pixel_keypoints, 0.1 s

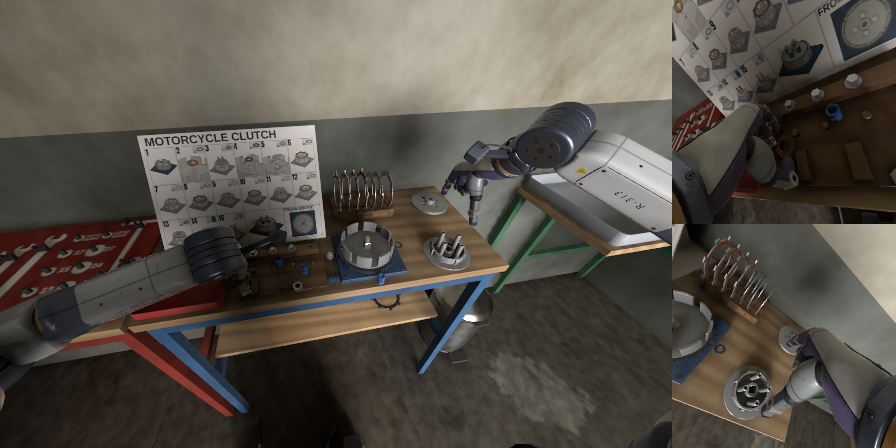R 283 -46 544, 0 76 65, -18 -64 75, 72, tips 15 -12 123, 15 105 124, 6 43 74, -10 40 67, -22 39 60. L -220 130 554, 1 76 66, 50 57 -66, 28, tips 16 -17 107, 16 -77 108, 6 -44 75, -10 -40 66, -21 -39 59. Base. Camera 1308, 0 -76 -65

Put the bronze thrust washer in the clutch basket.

R640396500633488495609452504t500500500i500500500m500500500r500500500l500500500 L391528501409590505405572497t500499501i500500500m500500500r500500500l500500501
